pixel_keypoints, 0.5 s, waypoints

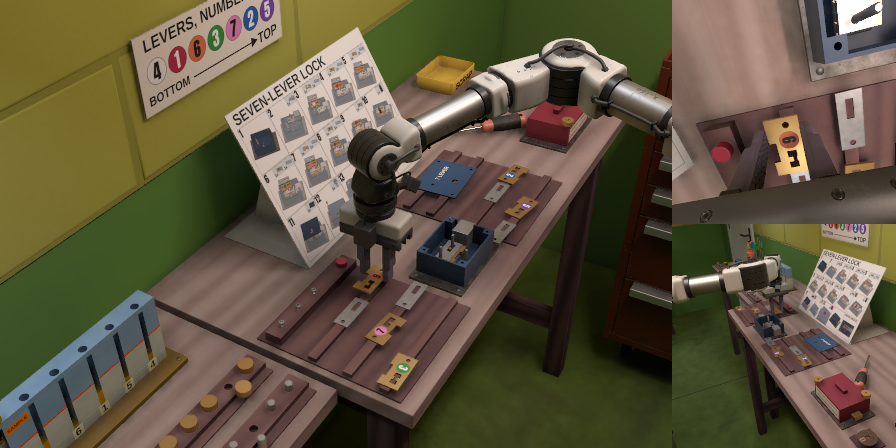R 68 76 1349, 4 81 58, 84 29 -46, 33. Base. Camera 882, -4 -81 -59

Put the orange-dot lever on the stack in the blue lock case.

R549439482549525480552536486
